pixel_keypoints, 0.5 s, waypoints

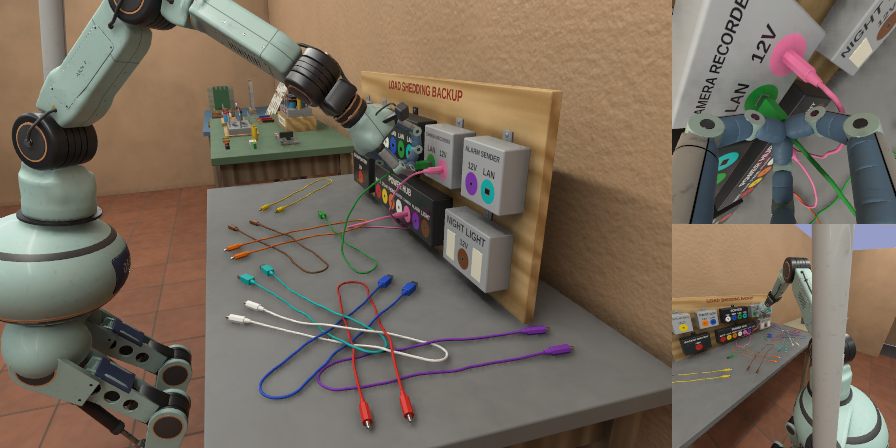R 147 -111 879, 74 54 39, -62 78 8, 1, tips 0 -7 130, 8 4 133, -10 4 133. Base. Camera 424, -4 -93 -35

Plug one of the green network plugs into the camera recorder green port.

R537352503583406503578415503t500503498i489495492m510495492 B500500500
